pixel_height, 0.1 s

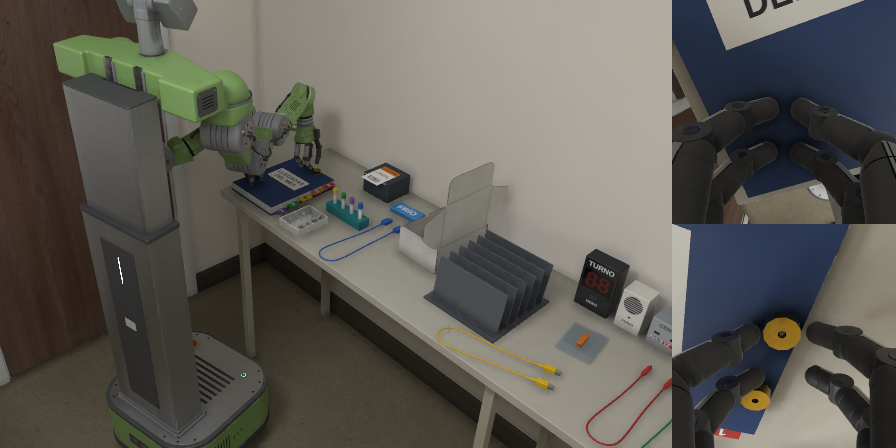R -69 1148 2135, 9 99 -4, 45 0 89, 31, tips 18 -24 146, 18 24 146, -18 24 146, -18 -23 146. L -252 1149 2017, 12 99 5, 38 0 -92, 8, tips 18 12 147, 18 -12 147, -18 -13 147, -18 13 147. Base. Camera 1198, 1 55 83, 100 -2 0

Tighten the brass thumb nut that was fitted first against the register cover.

R309162048500470500501t500499500i500500500m500500500r500500500 L253181034500500500501t500500500i500500500m500481505r500519506 B500500500
